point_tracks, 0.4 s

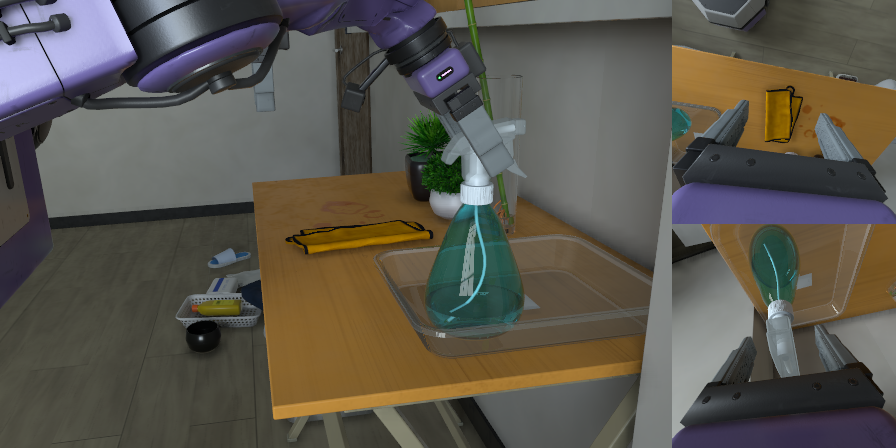R 164 -80 674, 56 77 29, -8 -30 95, 83. L -117 -201 980, 4 95 30, -15 -29 94, 94. Camera 353, -4 -95 -30
0: (426.3, 60.1, 0.639)
1: (497.4, 160.8, 0.625)
2: (468.4, 143.6, 0.723)
10: (257.2, 21.7, 0.944)
11: (261.9, 96.2, 1.034)
12: (264.6, 103.1, 0.926)

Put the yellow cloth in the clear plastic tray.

0: (381.6, -4.4, 0.609)
1: (457.0, 100.5, 0.589)
2: (429.9, 90.1, 0.698)
10: (257.1, 21.5, 0.944)
11: (261.8, 96.0, 1.034)
12: (264.6, 102.9, 0.926)
